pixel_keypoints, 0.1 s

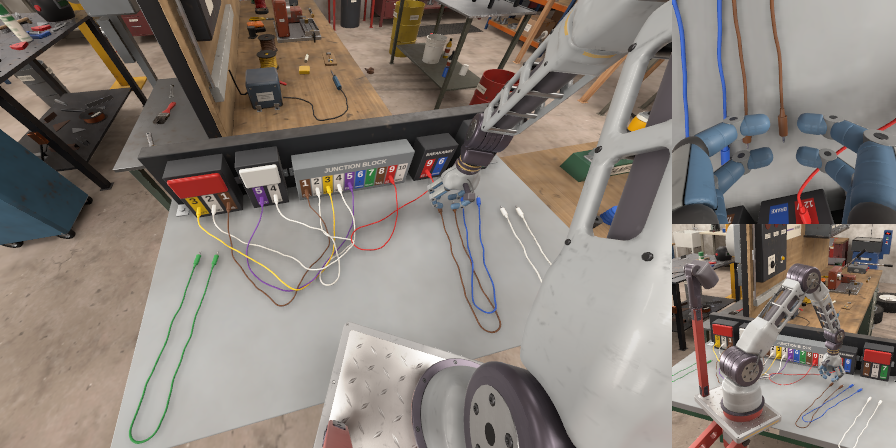R 346 -66 715, 0 56 83, -100 -4 3, 24, tips 19 -20 130, 18 20 130, -18 19 130, -18 -19 130. Base. Head 16 55. Camera 594, 0 -57 -82

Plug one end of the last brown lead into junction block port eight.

R622439509613478508597478508t500500500i500500500m500500500r500500500 B500500500
